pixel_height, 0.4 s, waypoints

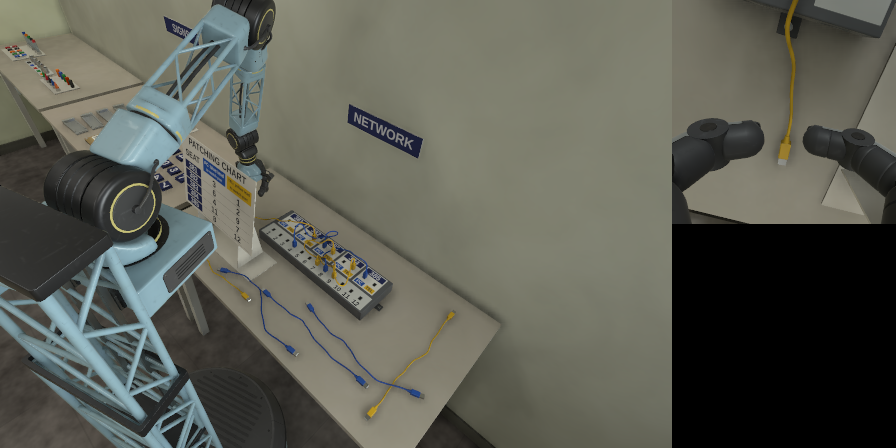R -253 939 1119, 9 100 2, -52 6 -85, 27, tips 0 -26 158, 30 123 158, 0 24 160, -30 125 157. Base. Camera 1050, 4 69 73, 100 -6 0

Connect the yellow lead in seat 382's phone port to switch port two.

R251207057505477504501t500500500i500502498m500500500r500500500 B500500500
